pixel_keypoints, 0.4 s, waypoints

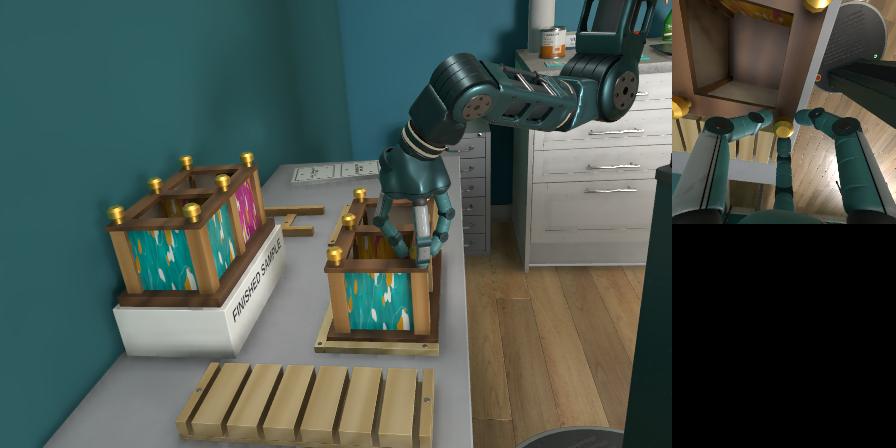R 119 38 798, 12 91 40, 87 10 -48, 32, tips 0 -25 153, 21 12 152, -21 12 152. Base. Camera 525, -11 -91 -40

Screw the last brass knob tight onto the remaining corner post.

R577421500566540486595536514t500504500i495497499m505497499 B500500500
